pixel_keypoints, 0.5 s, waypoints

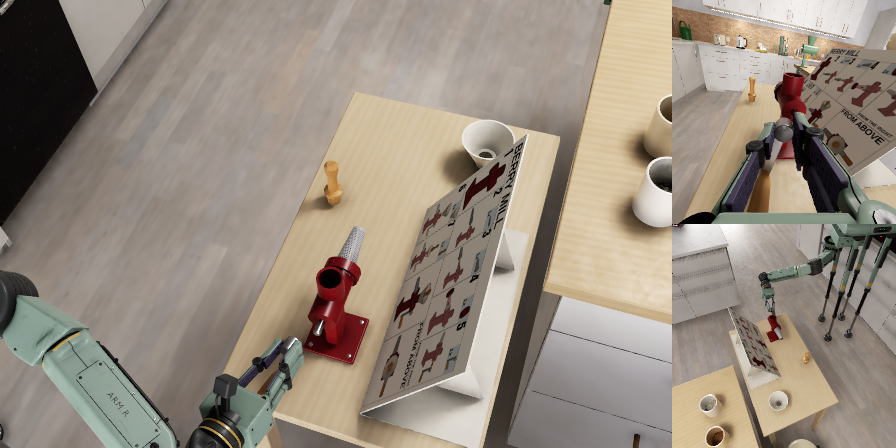R -77 193 1131, 50 -59 64, 86 27 -43, 22. Base. Camera 1178, -5 -57 -82

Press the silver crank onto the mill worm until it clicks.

R435810515461700501472702508 B500500500
